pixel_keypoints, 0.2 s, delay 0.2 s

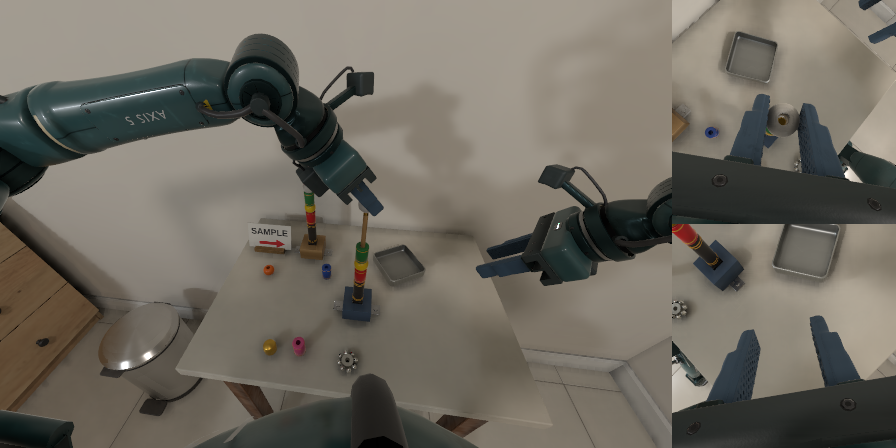R 256 61 412, -44 36 82, 67 -48 57, 43. L 49 -35 378, 55 46 69, 39 59 -70, 25. Base. Camera 510, 0 -76 -65

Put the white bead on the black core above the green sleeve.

L484388508535472531528461484 B500500500
